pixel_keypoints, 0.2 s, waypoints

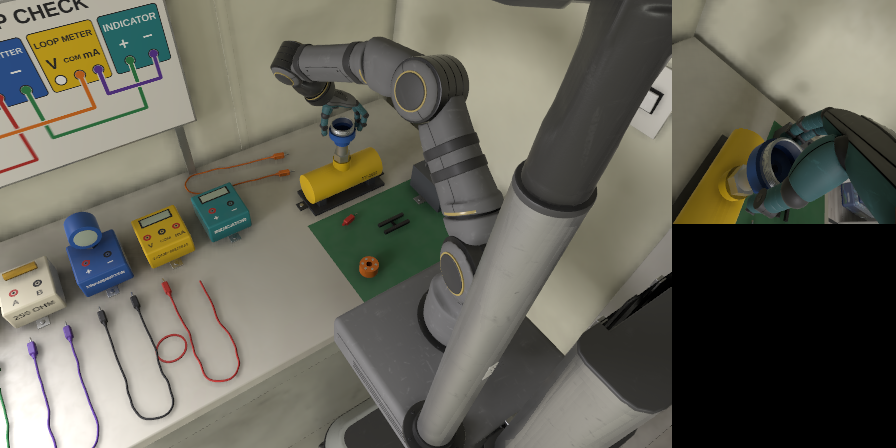R 12 -211 1077, -1 64 77, 94 -26 23, 65, tips 14 1 105, 18 78 106, 3 79 105. Base. Camera 882, 0 -64 -77

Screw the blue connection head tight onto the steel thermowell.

R505287497501378479506338515t500500500i500500500m500500500 B500500499
